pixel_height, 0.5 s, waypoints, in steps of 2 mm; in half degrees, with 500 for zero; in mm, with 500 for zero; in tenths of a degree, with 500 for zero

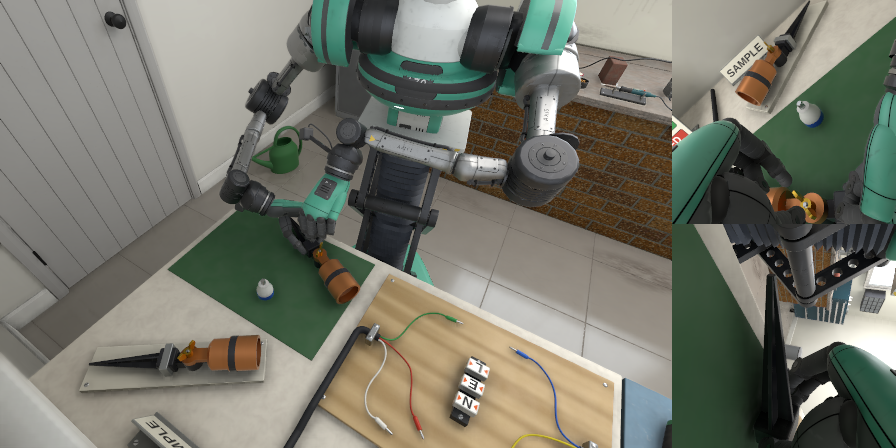R -42 639 541, 48 61 -63, 79 1 61, 28, tips 16 23 125, 23 66 125, 5 65 124, -10 43 56, -22 42 51. L -26 556 507, 0 100 -1, 55 0 84, 10, tips 15 -29 125, 15 -64 126, 6 -44 74, -10 -40 66, -21 -39 59. Base. Camera 1481, 2 72 69, 100 -3 0

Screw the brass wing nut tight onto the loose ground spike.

R310243422500500500502t500499500i500501500m500501500r500500500l500500500 L317227469500500500519t500513500i500488500m500500499r500500500l500500500 B500500500
